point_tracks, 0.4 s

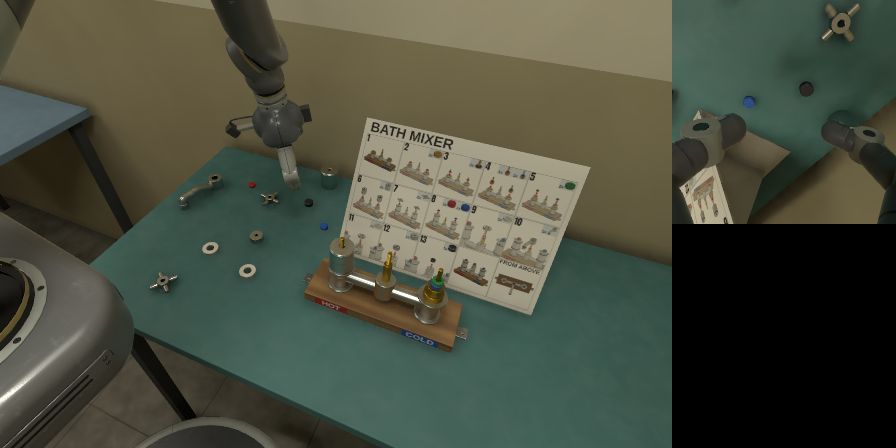R -96 -118 852, 12 63 76, -18 -74 65, 61, tips 0 -43 168, 30 125 157, 0 41 170, -30 125 157. Camera 661, 1 -71 -70
0: (279.0, 125.3, 0.760)
1: (293.7, 182.1, 0.826)
2: (289.9, 158.4, 0.878)
3: (0.000, -0.043, 0.168)
4: (0.030, 0.125, 0.157)
5: (0.000, 0.041, 0.170)
6: (-0.030, 0.125, 0.157)

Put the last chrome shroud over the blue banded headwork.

0: (306.0, 121.9, 0.820)
1: (321.8, 171.7, 0.896)
2: (303.3, 153.1, 0.937)
6: (-0.030, 0.124, 0.157)
